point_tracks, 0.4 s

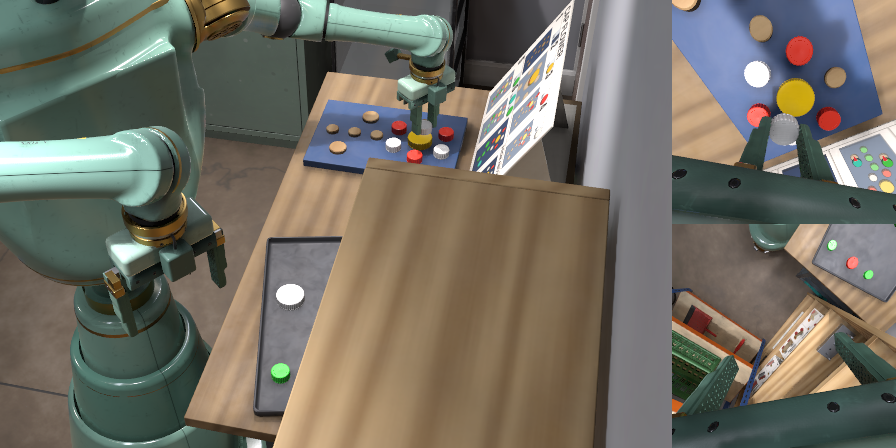R -190 89 1163, 3 71 70, 80 -44 42, 110. L 179 -202 2005, 2 73 69, 82 -41 41, 30. Base. Camera 1348, -3 -72 -70
0: (157.6, 226.0, 1.079)
1: (124.7, 325.5, 1.136)
2: (220.3, 273.1, 1.190)
10: (425.7, 74.0, 1.923)
11: (432.9, 118.7, 2.015)
12: (413.7, 127.8, 1.995)
base: (0.000, 0.000, 0.000)

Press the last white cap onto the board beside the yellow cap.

0: (157.6, 226.1, 1.079)
1: (124.7, 325.7, 1.136)
2: (220.3, 273.3, 1.190)
10: (427.2, 56.3, 1.978)
11: (432.4, 101.1, 2.069)
12: (417.2, 107.9, 2.053)
